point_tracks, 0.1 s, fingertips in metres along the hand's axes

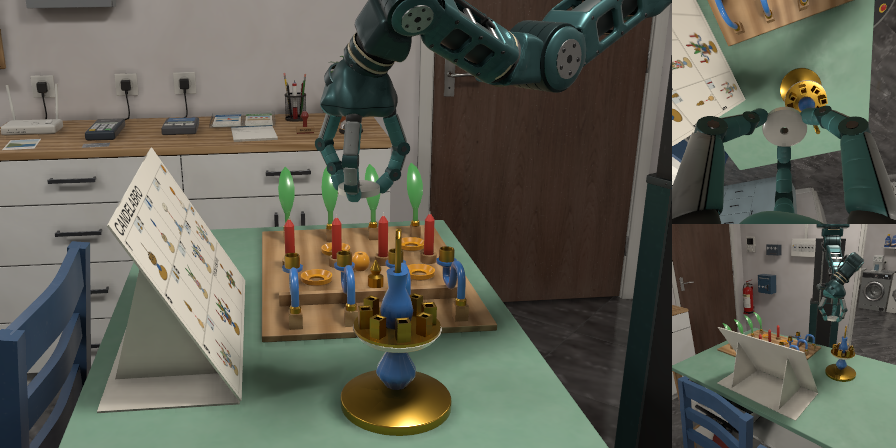R 29 -52 996, 0 95 31, 75 21 -63, 46, tips 0 -30 152, 27 15 152, -28 16 152. Base. Camera 571, -1 -95 -32
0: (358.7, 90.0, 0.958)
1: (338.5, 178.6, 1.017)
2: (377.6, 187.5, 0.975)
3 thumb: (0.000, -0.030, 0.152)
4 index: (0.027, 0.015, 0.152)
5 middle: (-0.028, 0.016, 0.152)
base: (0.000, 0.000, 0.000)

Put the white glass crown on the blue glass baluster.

0: (388.1, 97.5, 0.927)
1: (371.0, 189.3, 0.981)
2: (402.0, 197.1, 0.948)
3 thumb: (0.000, -0.004, 0.141)
4 index: (-0.004, -0.001, 0.136)
5 middle: (0.002, -0.004, 0.135)
